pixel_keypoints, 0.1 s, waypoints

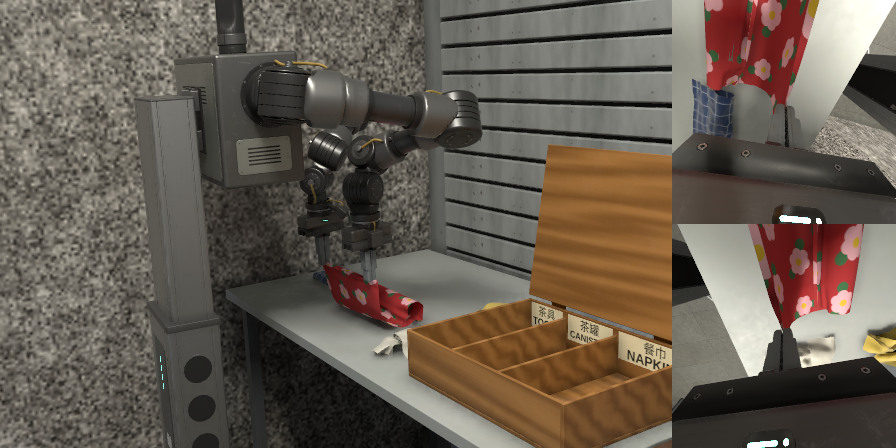R 79 120 1824, 8 97 23, 84 -19 51, 1. L -31 91 1990, 8 97 22, -84 19 -51, 2. Base. Camera 639, -6 -98 -21

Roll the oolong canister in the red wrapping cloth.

R546484512546559512550557510 L499468511500537511505535509 B500500500
